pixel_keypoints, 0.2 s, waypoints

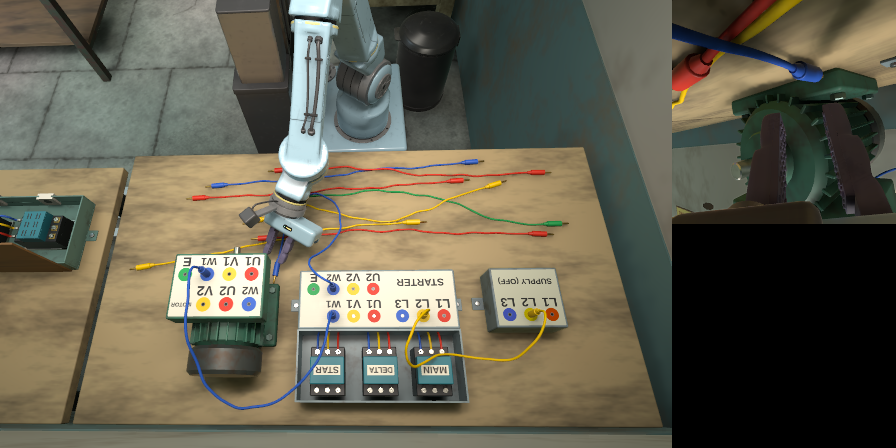R -126 50 785, -37 85 37, 85 47 -23, 24. Base. Camera 779, -4 -40 -92

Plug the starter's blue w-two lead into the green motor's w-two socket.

R458473508425540511445560508 B500500500
